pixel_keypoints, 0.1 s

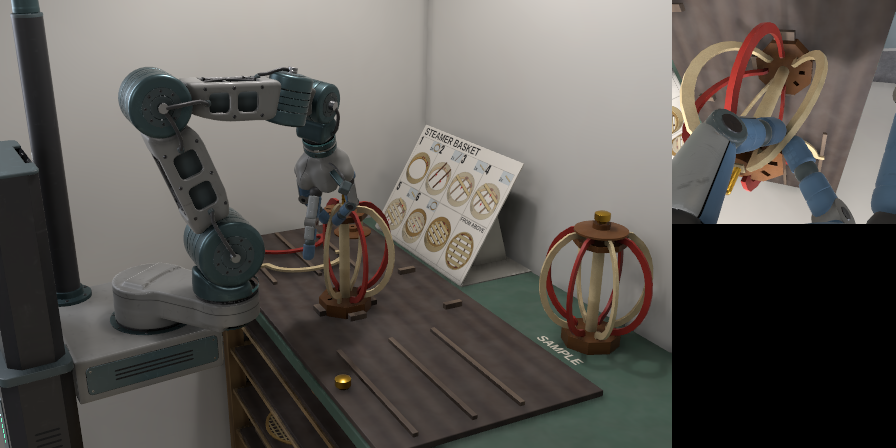R -10 -14 1535, 11 75 65, -94 -14 32, 3, tips 0 -11 157, 115 0 145, 0 11 158, -118 0 143. Base. Camera 753, -2 -94 -35

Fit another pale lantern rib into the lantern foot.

R486414498497490499489487498t500502499i500500500m500497498r500500500 B500500500
